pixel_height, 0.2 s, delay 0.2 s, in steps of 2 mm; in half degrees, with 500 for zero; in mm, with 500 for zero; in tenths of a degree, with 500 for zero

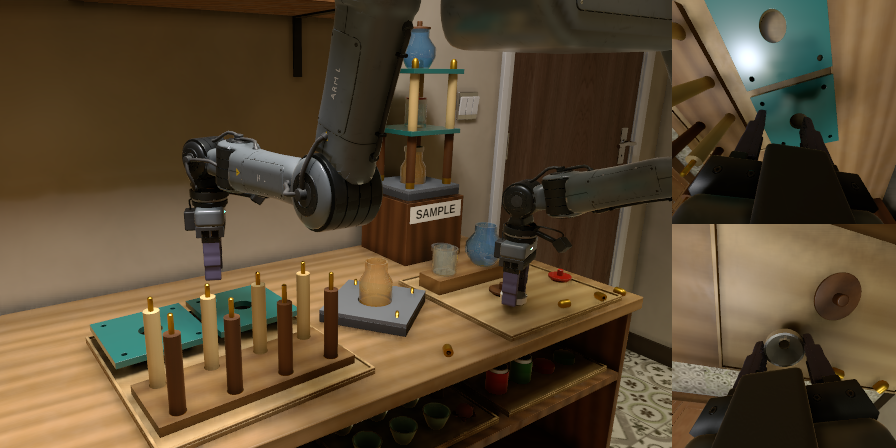R 377 448 1058, 0 100 0, 57 0 82, 53. L -226 354 956, 0 100 0, -16 0 99, 50. Base. Camera 1292, 0 27 96, 100 -1 0

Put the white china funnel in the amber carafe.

R471272445499538500494 L213267469500500500500 B500500500
